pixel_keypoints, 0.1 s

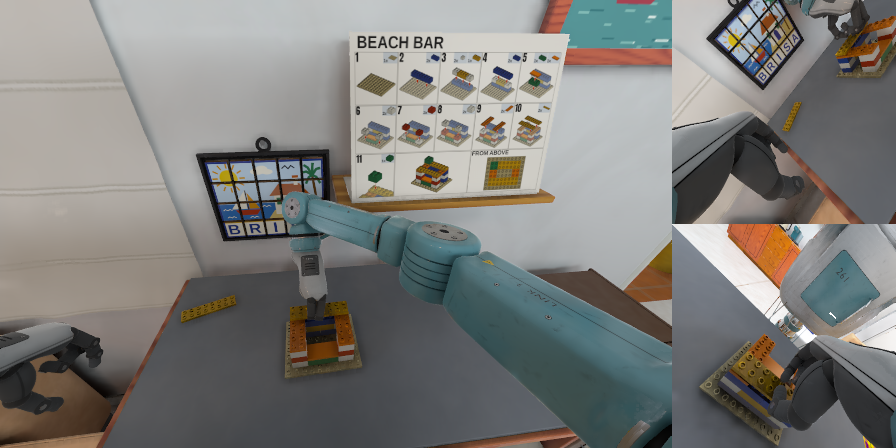R -41 187 534, -1 83 56, 12 55 -82, 2, tips 18 32 107, 19 56 108, 7 44 74. L -388 232 364, 0 83 56, -15 55 -82, 26, tips 15 -18 124, 15 -75 125, 7 -44 74. Base. Head -16 34. Camera 549, 0 -83 -56

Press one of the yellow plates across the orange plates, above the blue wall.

R480568515482622507482631518t500504500i501495500m500500500 L184659508223757501258703510t500501500i500500500m500500500 B500500500 E500500
